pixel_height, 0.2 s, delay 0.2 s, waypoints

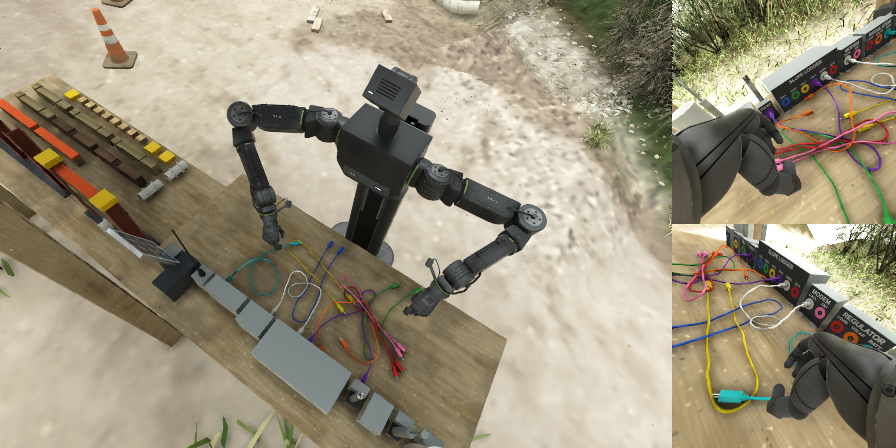R -110 1118 594, 34 94 2, -9 5 -99, 15, tips 14 20 90, 14 59 92, 5 37 62, -8 33 55, -18 33 49. L 332 1011 325, -20 97 16, 63 0 78, 16, tips 14 -20 90, 14 -59 91, 5 -36 62, -9 -34 56, -18 -33 50. Base. Camera 1182, 8 85 52, 100 -9 0

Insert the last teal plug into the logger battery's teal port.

R287238060494465499501t500499501m501500500r500500500l501500499 L408304171500500500501t500500500i500500500m500500500r500500499l501500499 B500501500
